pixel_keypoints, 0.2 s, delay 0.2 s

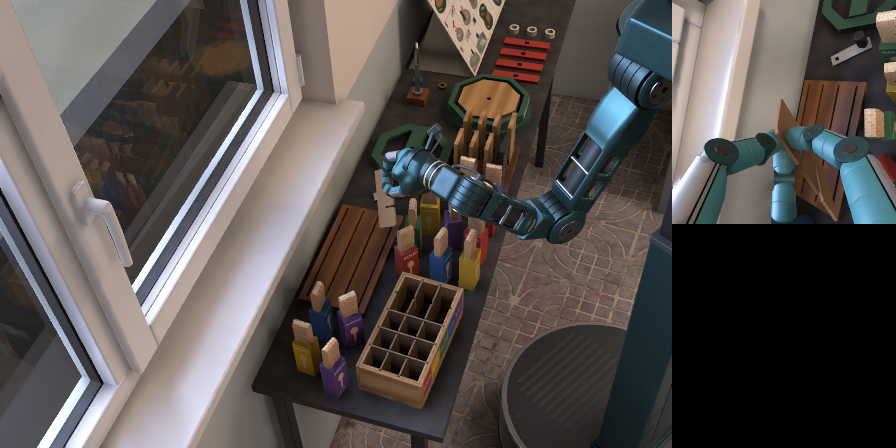R 111 -98 1799, -43 5 90, 52 83 20, 0, tips 0 -7 152, 10 6 152, -6 4 152. Base. Camera 1527, -9 -68 -73

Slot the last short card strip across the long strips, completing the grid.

R620496471572476458575482461t500510494i486493492m512492492 B500500500
